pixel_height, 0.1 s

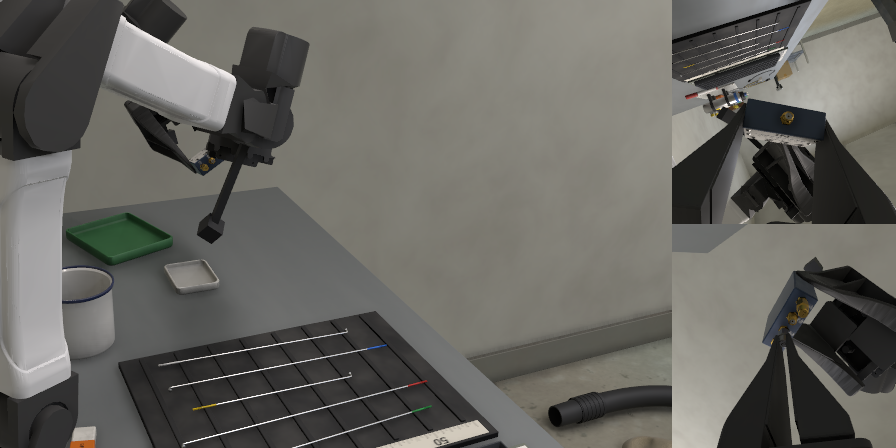R -125 354 1020, -30 28 91, -94 -27 -22, 5. L -154 374 1079, 65 44 -62, 74 -52 42, 54. Camera 536, 2 40 92, 100 -5 0

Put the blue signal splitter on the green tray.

R223153183488510537495 L207152163500500500490
